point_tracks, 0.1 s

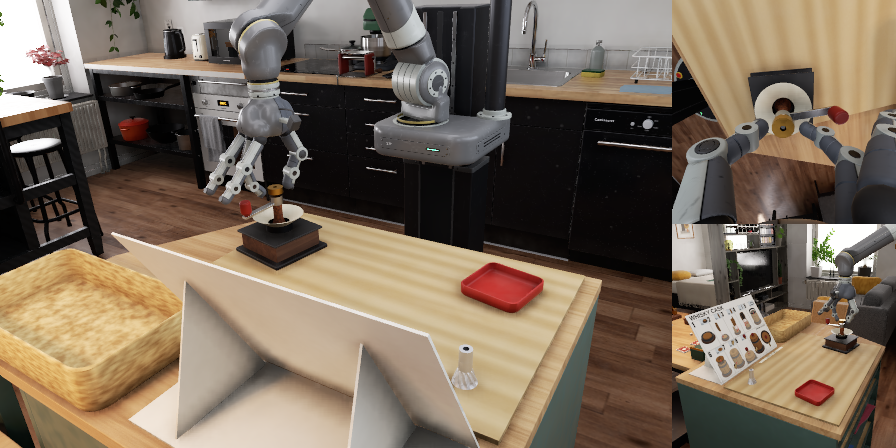R -125 -83 1117, 6 91 40, -80 28 -53, 41, tips 0 -33 175, 30 122 159, 0 31 178, -30 124 157. Base. Camera 534, -6 -91 -41
0: (266.7, 123.6, 1.069)
1: (285.9, 178.5, 1.134)
2: (259.8, 185.9, 1.101)
3: (0.000, -0.033, 0.175)
4: (0.030, 0.122, 0.159)
5: (0.000, 0.031, 0.178)
6: (-0.030, 0.124, 0.157)
base: (0.000, 0.000, 0.000)

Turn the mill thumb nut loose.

0: (267.3, 123.9, 1.069)
1: (288.7, 180.5, 1.123)
2: (258.2, 184.1, 1.113)
4: (0.030, 0.125, 0.156)
5: (0.000, 0.032, 0.178)
